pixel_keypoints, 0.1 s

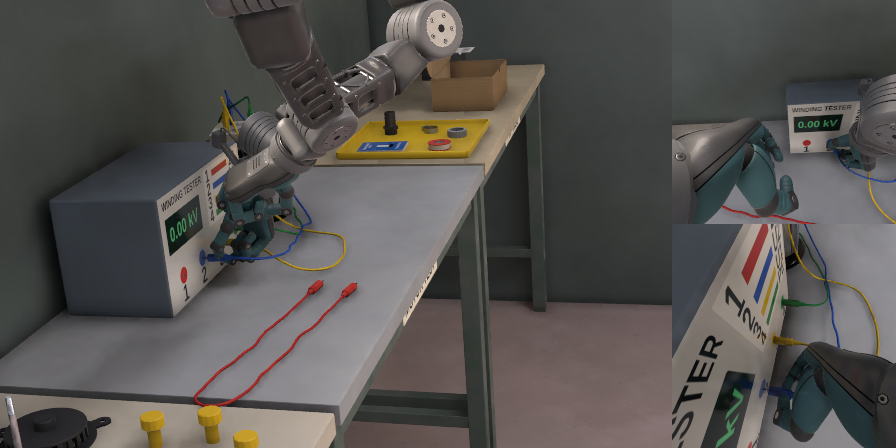R -186 62 1790, -55 83 -10, 34 33 88, 1, tips 17 35 106, 18 57 108, 6 45 63, -10 43 56. L -109 -8 1594, 7 68 73, 100 -8 -2, 12, tips 18 -27 107, 17 -66 108, 7 -44 74, -10 -40 66. Base. Camera 1422, -9 -95 -31

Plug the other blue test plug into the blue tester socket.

R422463500379553502382557499t502516491i503485490m500500500r500499501 L412399500432488500413491500t500500500i500500500m500500500r500500500 B500500500
